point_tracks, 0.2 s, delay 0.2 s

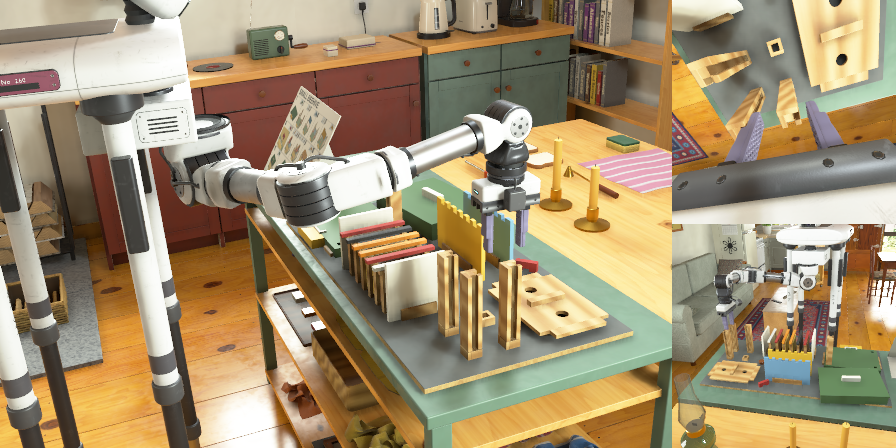R 303 32 1384, 6 92 40, 96 -16 22, 53. Base. Camera 807, -7 -92 -39
0: (504.8, 178.5, 1.337)
1: (484.8, 244.4, 1.376)
2: (521.5, 237.6, 1.392)
base: (0.000, 0.000, 0.000)

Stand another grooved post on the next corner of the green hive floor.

0: (511.5, 183.7, 1.319)
1: (491.7, 250.8, 1.356)
2: (527.4, 242.8, 1.376)
